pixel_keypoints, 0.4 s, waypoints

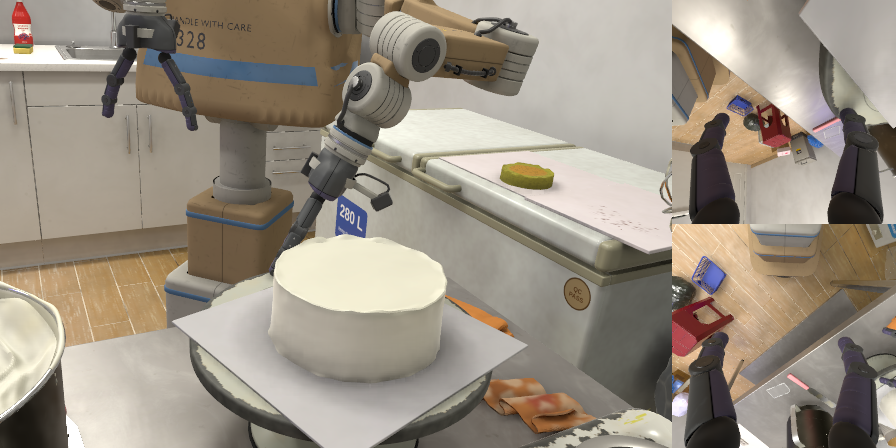R -288 -168 934, -8 93 37, 95 18 -26, 126, tips 0 -74 146, 0 74 147. L -66 36 813, -50 84 20, -6 20 -98, 126, tips 0 75 146, 0 -74 147. Camera 1281, 7 -93 -37

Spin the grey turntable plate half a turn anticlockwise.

R311215500274327500356346500 L437454438389601418390559420t500495501i500500500
